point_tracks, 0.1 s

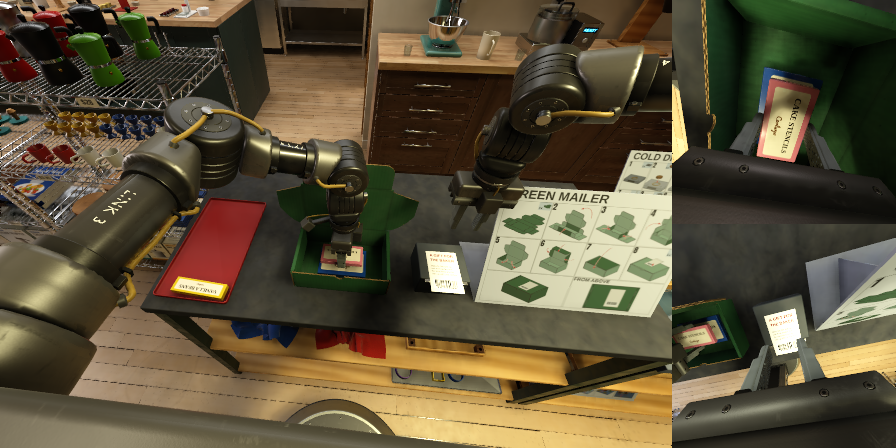R 275 -2 571, 0 64 77, 99 8 -7, 35. L 18 79 717, 0 65 76, 11 -76 65, 55. Base. Camera 656, 0 -64 -77
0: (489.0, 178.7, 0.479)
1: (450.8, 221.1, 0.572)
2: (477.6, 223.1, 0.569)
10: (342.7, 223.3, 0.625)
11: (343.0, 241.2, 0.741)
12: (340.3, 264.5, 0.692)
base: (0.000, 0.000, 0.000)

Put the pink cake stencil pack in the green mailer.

0: (489.1, 178.8, 0.478)
1: (450.9, 221.2, 0.572)
2: (477.7, 223.2, 0.568)
10: (342.3, 228.6, 0.639)
11: (342.6, 246.5, 0.751)
12: (340.2, 266.7, 0.709)
